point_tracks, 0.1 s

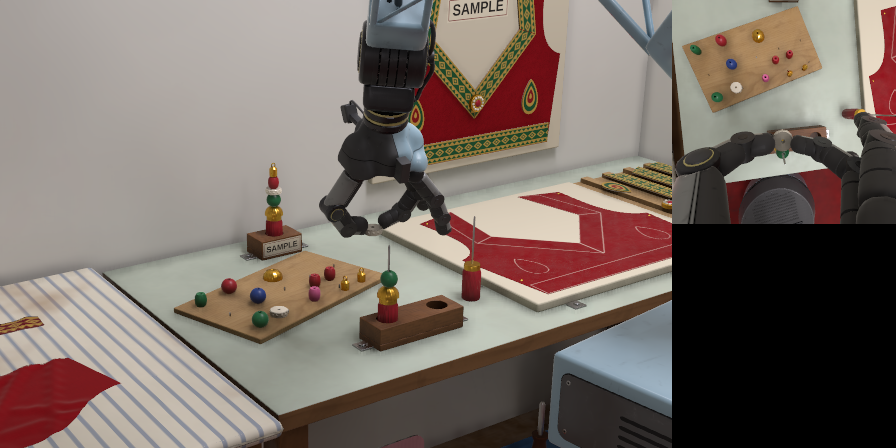R 53 4 1579, -7 78 62, 90 -22 38, 18, tips 0 -23 158, 30 99 175, 0 18 160, -30 98 175. Camera 696, 0 -94 -34
0: (380.3, 155.7, 1.505)
1: (360.5, 228.6, 1.571)
2: (384.2, 222.7, 1.586)
3: (0.000, -0.023, 0.158)
4: (0.030, 0.099, 0.175)
5: (0.000, 0.018, 0.160)
6: (-0.030, 0.098, 0.175)

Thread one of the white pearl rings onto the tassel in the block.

0: (384.4, 155.1, 1.504)
1: (369.5, 227.1, 1.573)
2: (384.0, 223.4, 1.582)
3: (0.000, -0.020, 0.157)
4: (0.030, 0.099, 0.174)
5: (0.000, 0.014, 0.158)
6: (-0.030, 0.098, 0.174)
